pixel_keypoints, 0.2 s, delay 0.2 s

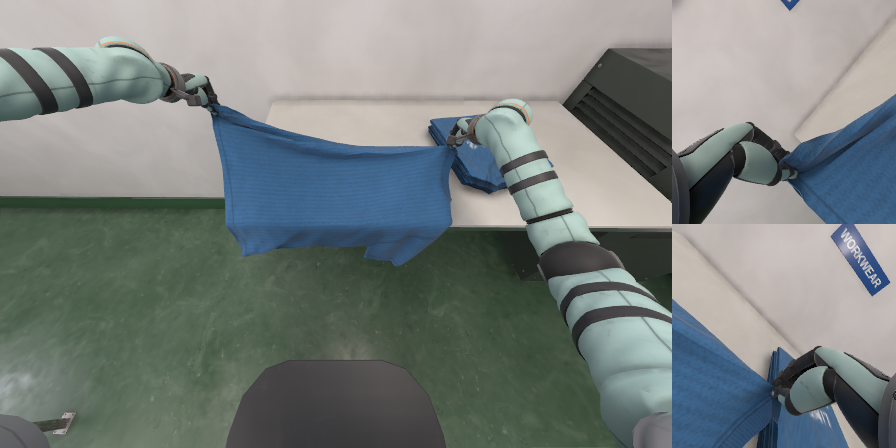R 334 -224 641, 3 35 93, 13 -93 35, 0, tips 15 38 102, 19 47 104, 7 44 104. L -304 -287 563, 5 30 95, -13 95 -29, 0, tips 13 -35 105, 19 -44 106, 3 -38 105. Base. Head 0 45. Camera 519, 0 -58 -82

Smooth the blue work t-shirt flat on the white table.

R634352534612405524612397525t504533477i497476486m497489493 L359287589386353569388345570t507457469i496531481m502515490 B500500500 E500499
